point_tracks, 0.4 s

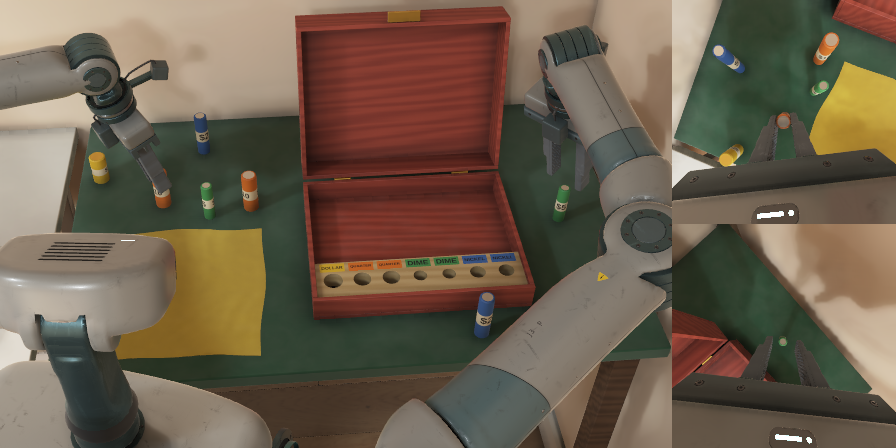R 366 -80 1434, 19 57 80, 70 49 -52, 42. L -294 -75 1496, 22 59 78, 57 57 -59, 24. Base. Camera 1044, 0 -72 -70
0: (568.0, 122.3, 1.338)
1: (550.6, 163.3, 1.450)
2: (583.3, 181.4, 1.418)
10: (128.1, 128.5, 1.403)
11: (162.9, 184.6, 1.483)
12: (150.6, 170.3, 1.509)
base: (0.000, 0.000, 0.000)

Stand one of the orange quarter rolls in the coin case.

0: (568.0, 122.3, 1.338)
1: (550.7, 163.3, 1.450)
2: (583.4, 181.5, 1.418)
10: (128.8, 115.6, 1.373)
11: (160.9, 169.6, 1.460)
12: (155.2, 163.0, 1.472)
